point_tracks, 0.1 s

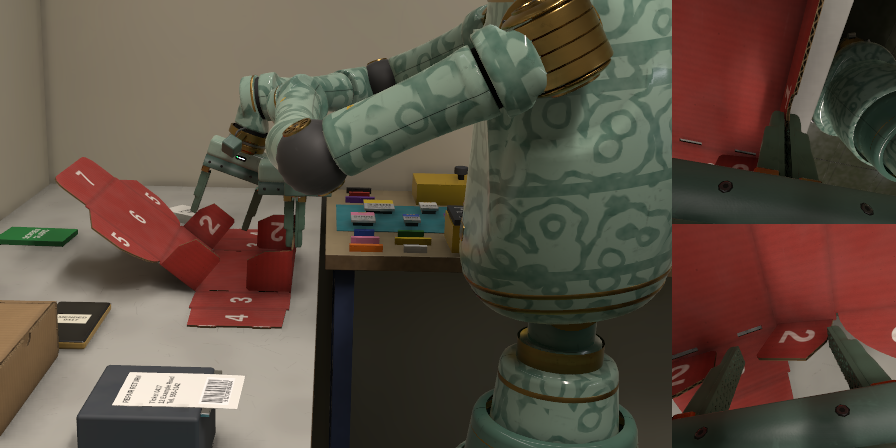R -193 -17 1638, -35 91 23, -94 -34 -10, 79. L -65 23 1510, -4 97 26, 100 3 2, 2. Base. Camera 1260, 2 -97 -25
0: (243.9, 147.0, 1.610)
1: (248.1, 222.9, 1.643)
2: (192.4, 202.9, 1.633)
10: (295.0, 161.6, 1.479)
11: (300.2, 237.8, 1.510)
12: (285.8, 237.3, 1.510)
base: (0.000, 0.000, 0.000)

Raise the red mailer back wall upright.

0: (236.0, 137.4, 1.606)
1: (257.7, 210.3, 1.637)
2: (203.7, 205.2, 1.634)
10: (294.2, 171.5, 1.483)
11: (300.0, 247.2, 1.513)
12: (287.1, 247.1, 1.513)
